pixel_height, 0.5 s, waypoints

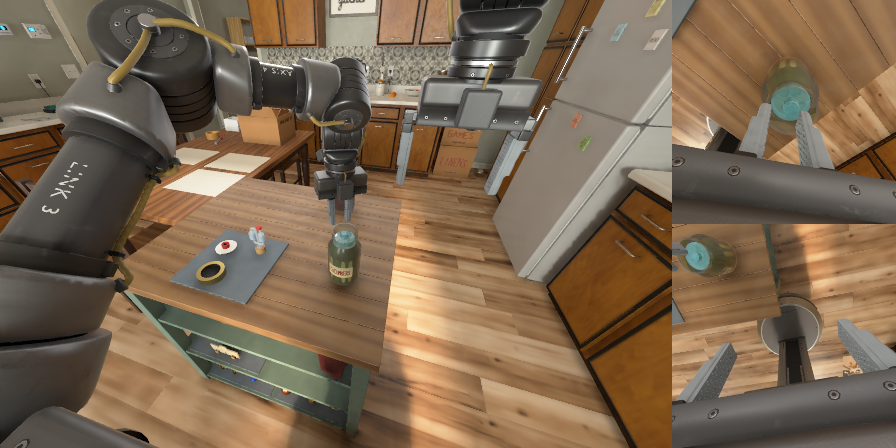R 154 140 290, 0 100 0, 97 0 -25, 110. L 10 323 454, 0 100 0, 96 0 28, 29. Base. Camera 530, 0 60 80, 100 0 0

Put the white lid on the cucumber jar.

R444178390 L275205215500456500519 B500500500
